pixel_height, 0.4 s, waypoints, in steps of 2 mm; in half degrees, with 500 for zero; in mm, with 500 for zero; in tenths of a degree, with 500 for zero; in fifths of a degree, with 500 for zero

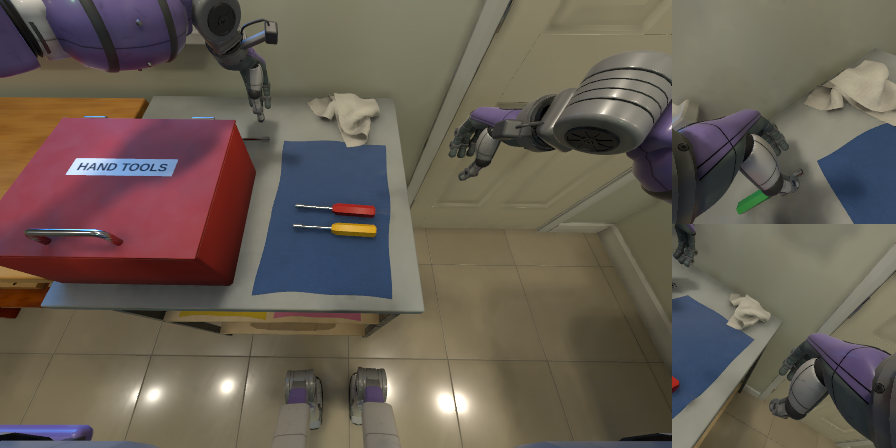R 227 355 316, -10 99 -1, -2 0 100, 38, tips 15 20 124, 21 73 126, 4 73 125, -12 74 122. L -161 372 484, 1 98 -21, 2 -21 -98, 42, tips 15 -18 124, 21 -75 125, 4 -75 126, -13 -76 122. Base. Head 0 62. Camera 1316, 0 88 47, 100 0 0

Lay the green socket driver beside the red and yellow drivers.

R460161481500500500501t500500500i500500500m500500500r500500500 L218124452500500500501t500500500i500500500m500500500r500500500 B500500500
